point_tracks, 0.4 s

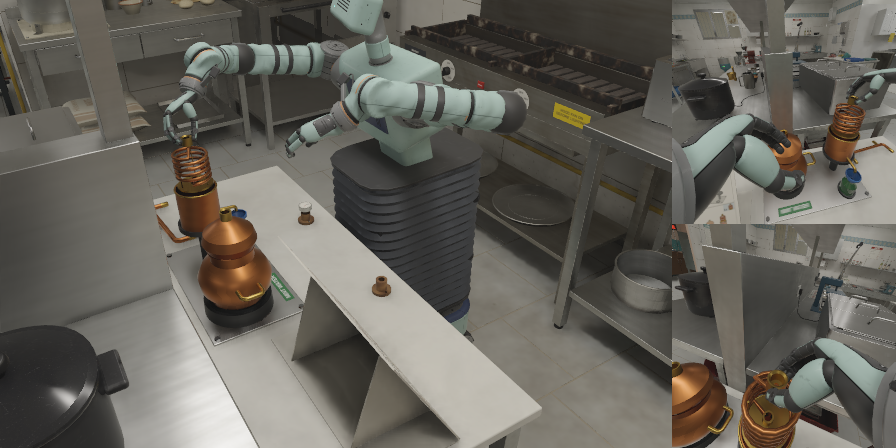R -353 -201 1398, 29 96 2, -89 27 -37, 19, tips 13 23 104, 18 55 105, 3 54 105. L -77 -166 1275, -40 36 84, 77 -36 52, 35, tips 12 -16 104, 18 -63 105, 3 -63 105. Base. Camera 927, -3 -84 -54
0: (170.2, 88.7, 1.396)
1: (193.2, 135.9, 1.406)
2: (177.0, 139.5, 1.391)
3: (0.013, 0.023, 0.104)
4: (0.018, 0.055, 0.105)
5: (0.003, 0.054, 0.105)
10: (320.4, 117.2, 1.173)
11: (309.3, 142.0, 1.289)
12: (288.8, 149.6, 1.260)
13: (0.012, -0.016, 0.104)
14: (0.018, -0.063, 0.105)
15: (0.003, -0.063, 0.105)
base: (0.000, 0.000, 0.000)

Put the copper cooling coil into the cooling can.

0: (171.7, 92.0, 1.402)
1: (191.1, 139.9, 1.409)
2: (180.9, 142.1, 1.400)
3: (0.015, 0.040, 0.099)
4: (0.017, 0.045, 0.102)
5: (0.004, 0.047, 0.103)
10: (320.5, 117.2, 1.173)
11: (309.4, 142.0, 1.289)
12: (288.9, 149.6, 1.260)
13: (0.012, -0.015, 0.104)
